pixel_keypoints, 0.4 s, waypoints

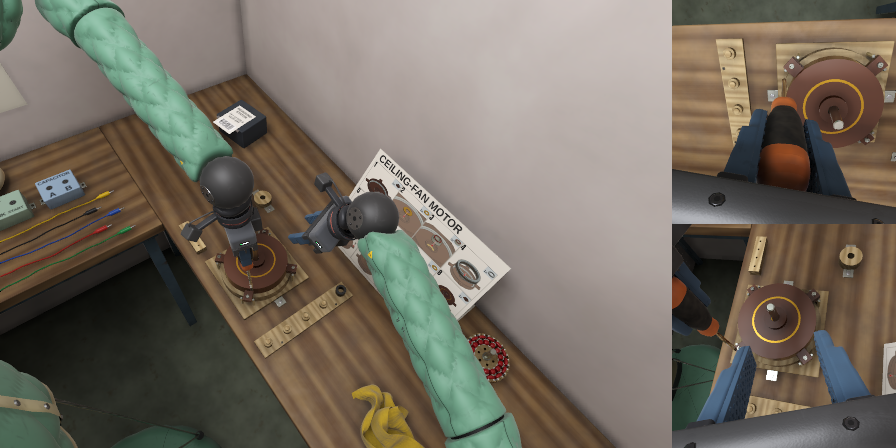R -68 10 836, -63 10 77, 53 -68 51, 49. L -193 62 834, -5 63 77, -41 -72 56, 29. Base. Camera 1801, 10 -56 -82

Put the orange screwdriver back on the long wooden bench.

R494490505450515507468484503 L397468518405526500422531520 B500500500
